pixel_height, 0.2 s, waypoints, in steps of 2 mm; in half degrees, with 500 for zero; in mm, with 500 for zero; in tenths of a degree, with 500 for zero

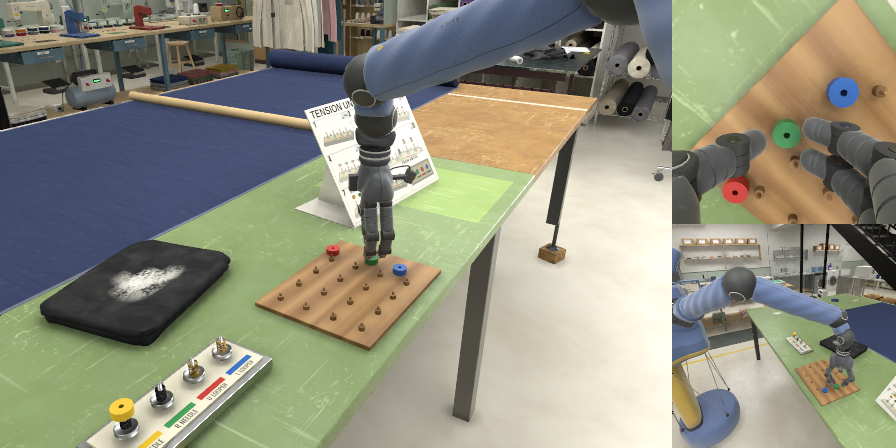R 75 516 993, 0 100 0, 17 0 -98, 30, tips 0 -27 176, 15 25 177, -15 26 178. Base. Camera 1422, 0 43 90, 100 0 0

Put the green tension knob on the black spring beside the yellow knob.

R371243453500500500499t500500500i500500500m500500500 B500500500
